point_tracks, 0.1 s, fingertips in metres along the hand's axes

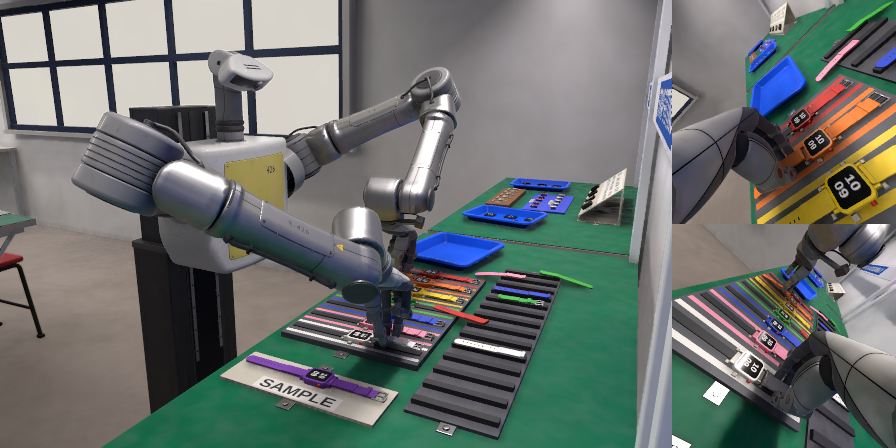R 90 196 930, 9 97 20, 50 -22 84, 16, tips 16 34 134, 25 65 135, 7 66 135, -11 47 60. L 155 112 1259, -7 95 30, -50 23 -84, 15, tips 16 -35 134, 26 -66 135, 7 -66 135, -11 -46 60. Base. Camera 444, -1 -97 -24
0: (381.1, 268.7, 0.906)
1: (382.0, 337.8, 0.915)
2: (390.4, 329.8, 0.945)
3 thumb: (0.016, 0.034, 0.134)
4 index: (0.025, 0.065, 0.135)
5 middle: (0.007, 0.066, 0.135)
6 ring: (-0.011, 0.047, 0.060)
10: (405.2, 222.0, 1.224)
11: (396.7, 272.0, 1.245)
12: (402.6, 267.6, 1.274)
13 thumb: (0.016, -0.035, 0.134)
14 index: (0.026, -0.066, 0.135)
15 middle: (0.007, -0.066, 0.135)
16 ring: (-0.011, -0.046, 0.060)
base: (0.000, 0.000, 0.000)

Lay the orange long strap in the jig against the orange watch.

0: (379.9, 268.2, 0.911)
1: (382.6, 334.9, 0.929)
2: (387.7, 330.1, 0.946)
3 thumb: (0.012, 0.043, 0.131)
4 index: (0.025, 0.060, 0.134)
5 middle: (0.006, 0.062, 0.133)
6 ring: (-0.011, 0.046, 0.060)
10: (406.5, 222.9, 1.225)
11: (399.8, 271.9, 1.253)
12: (403.3, 269.2, 1.271)
13 thumb: (0.017, -0.045, 0.131)
14 index: (0.025, -0.062, 0.134)
15 middle: (0.007, -0.061, 0.133)
16 ring: (-0.011, -0.046, 0.061)
